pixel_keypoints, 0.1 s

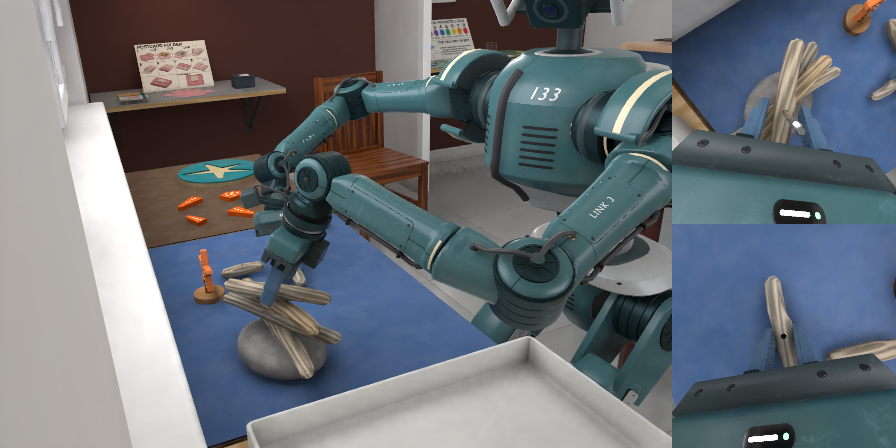R -94 88 1205, 19 98 -3, -93 17 -31, 26. L -92 100 891, -35 79 49, 37 -36 85, 42. Base. Camera 538, -5 -93 -37

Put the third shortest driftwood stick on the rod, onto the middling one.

R443477500462559498447564502 L465502500450580502429610498 B500500500
